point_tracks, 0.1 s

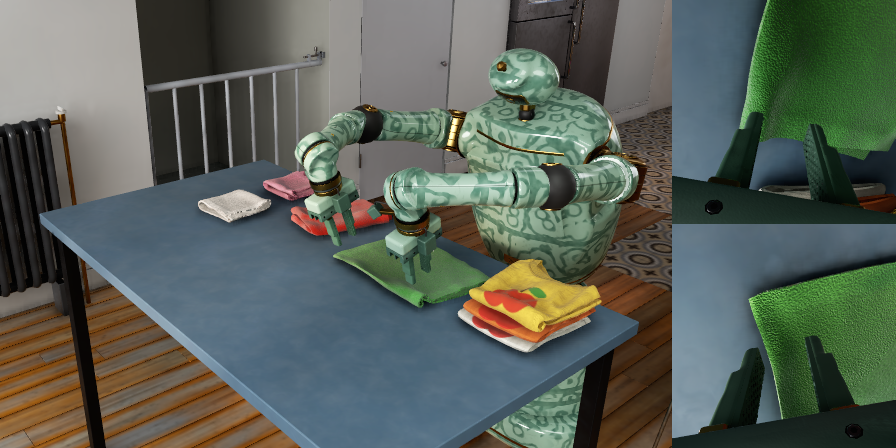R 18 25 1658, 28 83 48, 74 -51 44, 34. L 166 97 1497, 15 77 62, 74 -51 44, 34. Base. Camera 1553, 0 -92 -40
0: (327.7, 188.6, 1.600)
1: (334.2, 240.4, 1.646)
2: (351.8, 227.9, 1.670)
10: (411.8, 225.5, 1.423)
11: (426.1, 263.8, 1.509)
12: (407.9, 278.0, 1.486)
base: (0.000, 0.000, 0.000)

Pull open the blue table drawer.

0: (339.1, 173.8, 1.607)
1: (341.3, 227.2, 1.647)
2: (359.2, 216.8, 1.673)
10: (425.8, 207.0, 1.430)
11: (435.3, 249.7, 1.513)
12: (417.0, 261.6, 1.487)
